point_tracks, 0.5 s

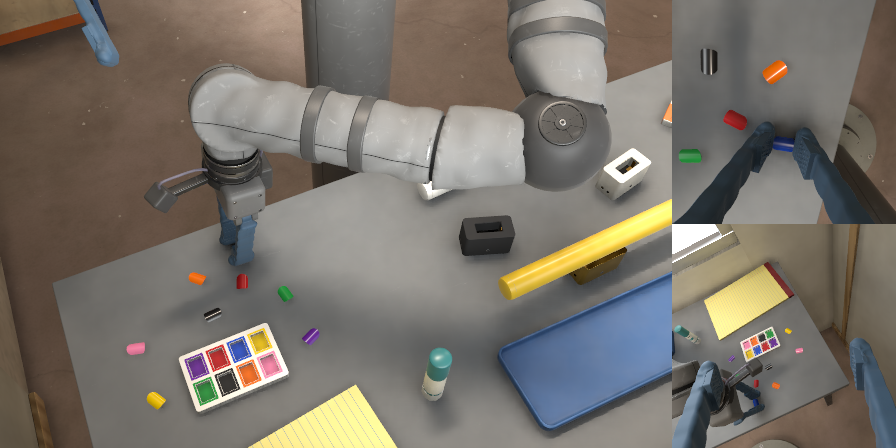R -293 -152 691, 21 97 14, -98 21 2, 124. L -133 28 941, -8 61 79, -42 -74 52, 20. Camera 802, -1 -57 -82
0: (3.3, -57.2, 0.674)
1: (107.9, 52.5, 0.690)
2: (-33.8, 83.4, 0.693)
10: (232.4, 185.5, 0.846)
11: (230.5, 232.5, 0.952)
12: (240.8, 255.0, 0.931)

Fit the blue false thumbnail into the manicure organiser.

0: (3.3, -57.2, 0.674)
1: (107.9, 52.5, 0.690)
2: (-33.9, 83.4, 0.693)
10: (231.3, 179.1, 0.837)
11: (229.4, 227.6, 0.942)
12: (239.5, 249.7, 0.922)
